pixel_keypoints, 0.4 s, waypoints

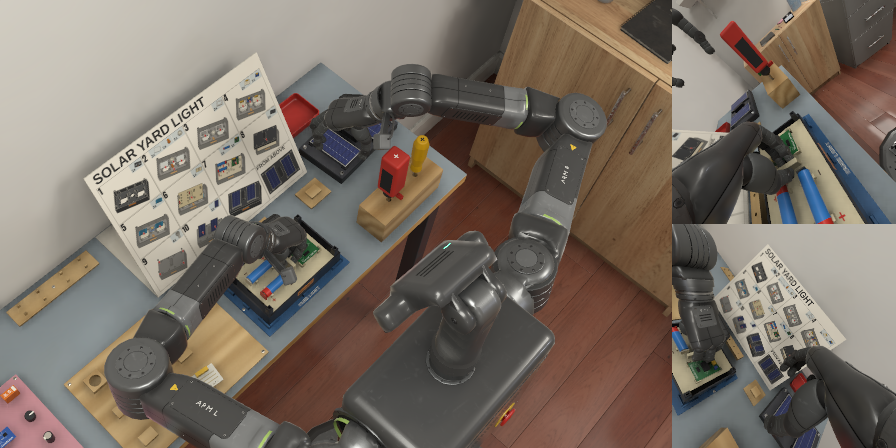R 11 -145 1594, -6 51 86, -95 -29 11, 66, tips 15 6 124, 24 88 125, 6 88 125, -10 40 66, -21 40 59. L -96 69 1655, -6 50 86, -68 61 -40, 3, tips 15 -39 125, 24 -57 125, 6 -56 125, -10 -40 64, -21 -39 57. Base. Camera 2347, 6 -50 -86

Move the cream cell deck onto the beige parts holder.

R509325500527394500481374500t500500500i500501500m500500500r500500499l500500500 L451498489446549490453540488t502482493i499507498m499509496r500500495l501499497 B500500500
